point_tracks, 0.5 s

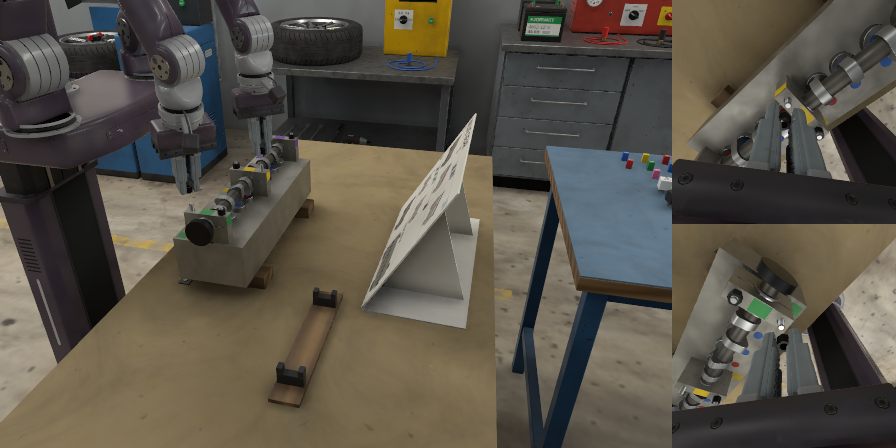R -261 -71 929, -10 78 62, -85 26 -47, 12. L -155 -159 1097, 1 86 50, -92 20 -34, 12. Base. Camera 627, 0 -87 -49
0: (181.4, 121.5, 0.854)
1: (195.5, 180.6, 0.936)
2: (177.7, 184.7, 0.921)
10: (255.7, 89.0, 1.037)
11: (253.1, 147.5, 1.092)
12: (268.0, 145.1, 1.102)
base: (0.000, 0.000, 0.000)

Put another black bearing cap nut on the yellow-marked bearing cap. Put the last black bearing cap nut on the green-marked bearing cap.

0: (184.2, 130.2, 0.865)
1: (194.8, 188.1, 0.945)
2: (183.7, 190.8, 0.936)
10: (254.0, 97.5, 1.041)
11: (253.7, 155.0, 1.097)
12: (262.8, 153.4, 1.104)
